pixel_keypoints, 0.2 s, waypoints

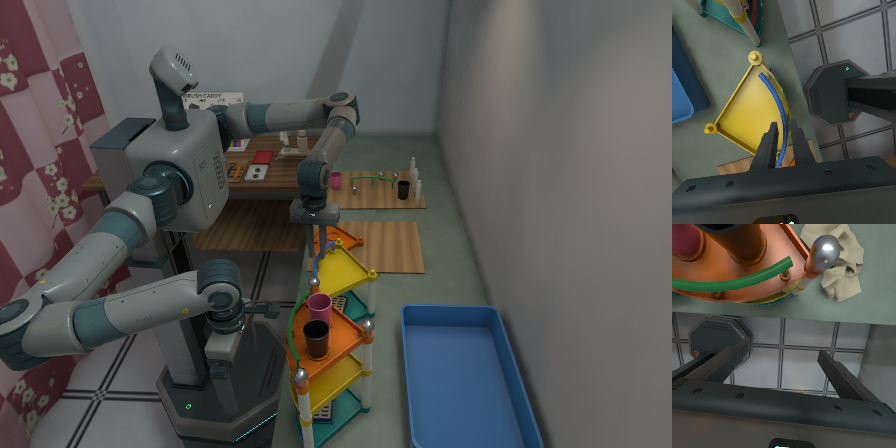R -193 313 899, 2 81 59, -14 58 -80, 128. L -54 84 1269, 2 81 59, -98 -11 19, 22. Base. Camera 1031, -2 -81 -59

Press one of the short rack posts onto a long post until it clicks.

R396668500416682500394775500 L489464513482514511498516511 B500500500
